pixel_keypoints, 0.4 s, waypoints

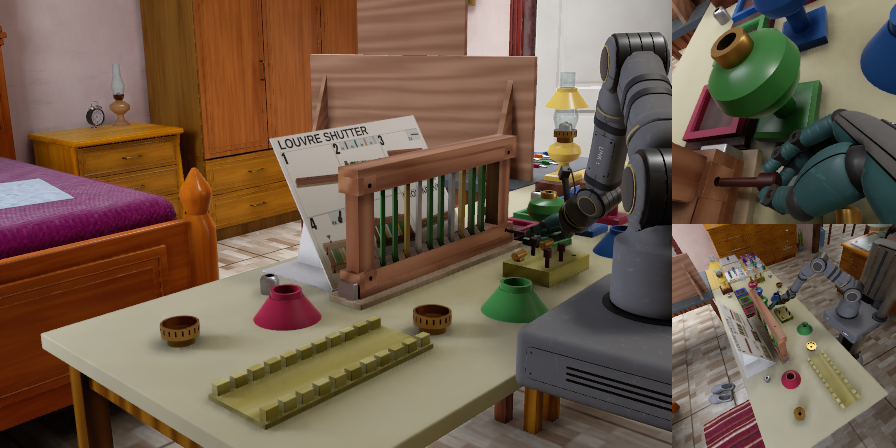R 407 21 1596, -76 25 60, 65 33 68, 8, tips 11 29 104, 21 49 106, 5 49 105. Base. Camera 479, -3 -97 -25

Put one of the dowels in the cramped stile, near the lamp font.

R744491504688511506692515502t503513495i498493497m499495498
